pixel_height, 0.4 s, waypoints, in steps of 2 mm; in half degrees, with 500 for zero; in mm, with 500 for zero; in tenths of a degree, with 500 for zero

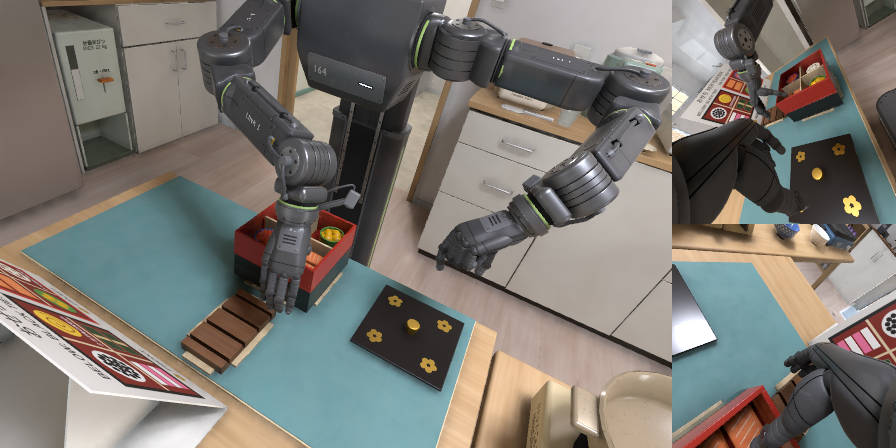R 8 464 461, 6 96 27, -16 28 -95, 81, tips 13 -11 103, 18 89 104, 4 89 105, -10 90 102, -24 87 86. L 267 385 459, 0 100 0, 100 0 2, 34, tips 12 -7 105, 12 -72 105, 5 -36 63, -9 -34 55, -18 -33 50. Base. Camera 1281, 10 59 80, 99 -17 0

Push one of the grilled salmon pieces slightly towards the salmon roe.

R290284404500514500500t500500500i500499500m500500500r500499500l500500500 L460266448t500500500i500500500m500500500r500500500l500500500 B500500500
